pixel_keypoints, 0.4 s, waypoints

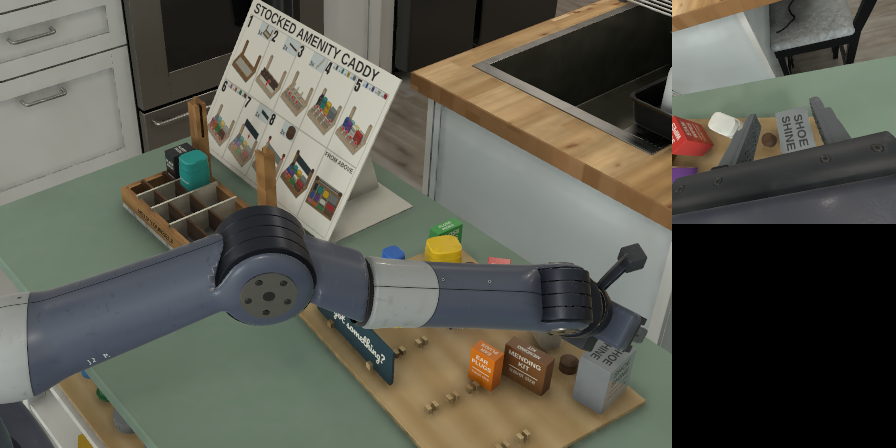R 362 127 1236, 52 20 83, 73 41 -55, 59. Base. Camera 963, 0 -81 -59

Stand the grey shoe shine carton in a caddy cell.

R750644505752639504806683503 B500500500
